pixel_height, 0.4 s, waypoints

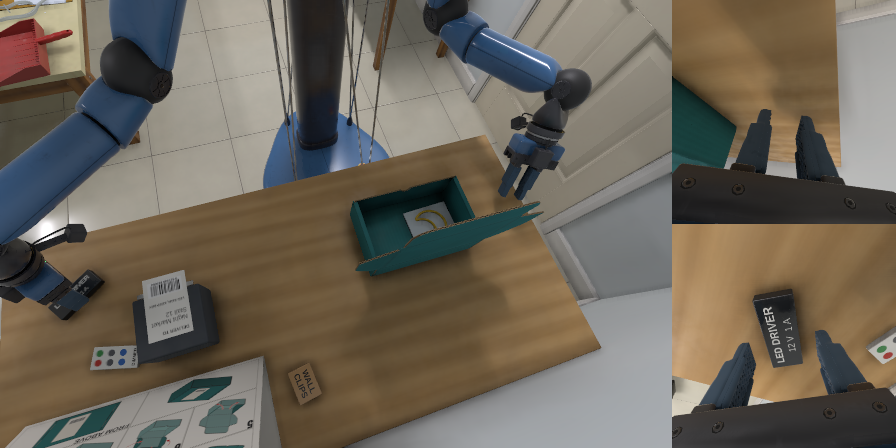R -475 651 100, -10 99 -14, 82 0 -57, 63. L 440 653 335, -13 81 -57, 98 4 -17, 28. Base. Camera 699, 5 93 35, 100 -6 0

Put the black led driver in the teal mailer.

R075295017500500500500 L511191046 B500500500
